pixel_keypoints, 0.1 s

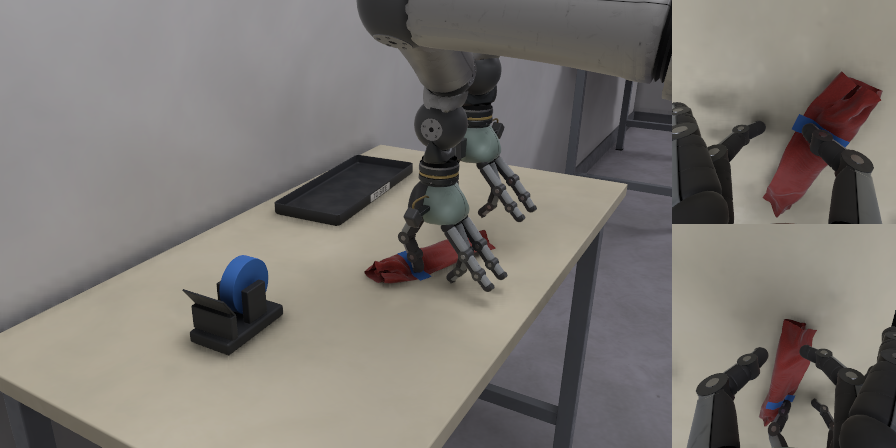R 233 -33 1195, 2 92 40, 81 22 -55, 36, tips 0 -28 145, 23 102 129, 0 26 146, -23 101 131. L 157 69 1081, 2 92 39, -79 -22 57, 42, tips 0 31 145, 23 -101 131, 0 -29 146, -23 -100 131. Base. Camera 510, -2 -92 -39

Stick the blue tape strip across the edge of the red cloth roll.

R635371500616465501647476499t500500500i500500500m500500500r500502498 L600462502580559503616576500t500501500i500498498m500500500r500498497 B500500500
